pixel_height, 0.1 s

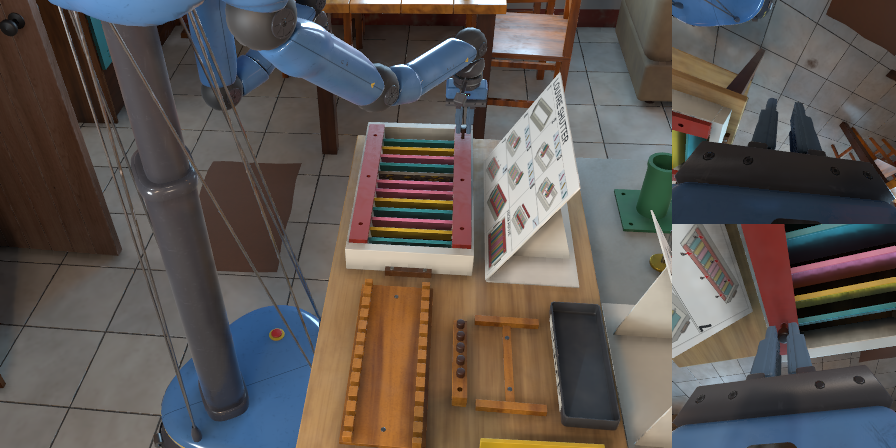R 260 1016 1490, 0 100 0, -99 0 14, 14. L -93 971 1688, 5 100 5, -12 -4 99, 20. Base. Camera 1118, -4 66 75, 100 6 0

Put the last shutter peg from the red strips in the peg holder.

R463122120500500499486 L320076147500500500500 B500500500
